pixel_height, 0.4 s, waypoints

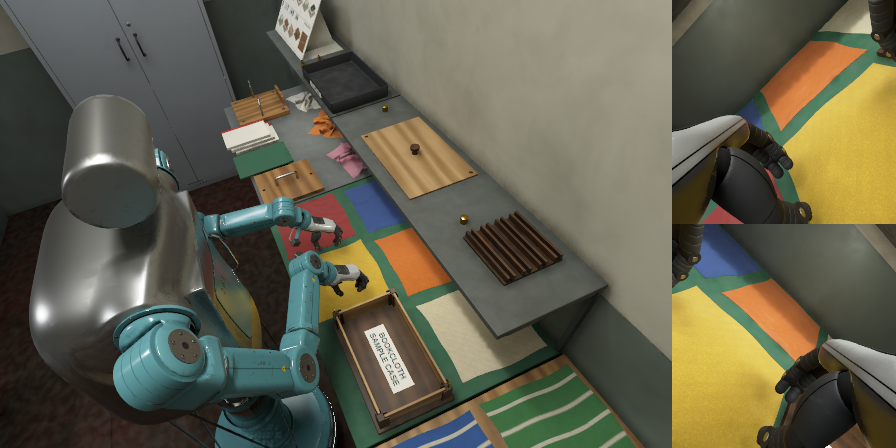R -81 992 650, 1 100 0, 93 0 37, 39, tips 15 20 124, 21 74 125, 4 74 125. L -148 991 827, 0 100 0, -93 0 -36, 40, tips 15 -20 124, 21 -74 125, 4 -74 126. Base. Camera 1064, -9 73 68, 99 12 0

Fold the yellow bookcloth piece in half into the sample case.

R350296027500500500500t500500500i499500500m500500500 L329252028500500500501t500500500i500500500m500500500 B500500500
